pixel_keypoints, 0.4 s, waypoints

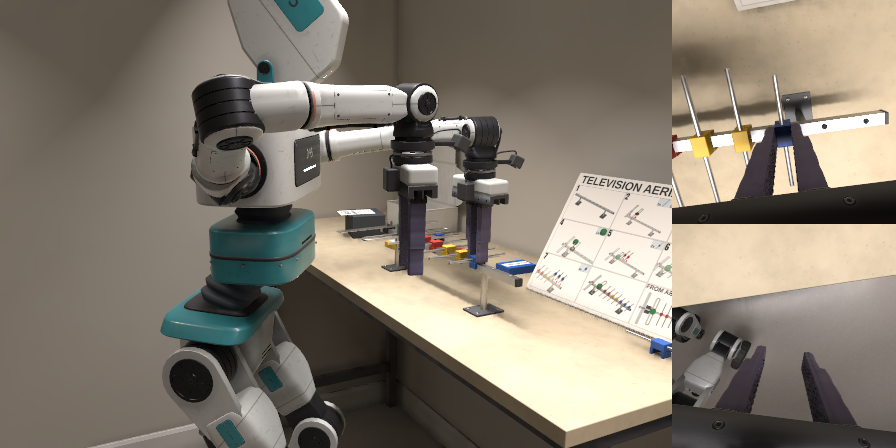R 124 64 996, 1 98 21, 13 21 -97, 46. L 299 66 1276, 2 97 22, 41 19 -89, 19. Base. Camera 452, -1 -98 -21

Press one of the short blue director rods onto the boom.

R574449500 L641470502642554508637551495 B500500500
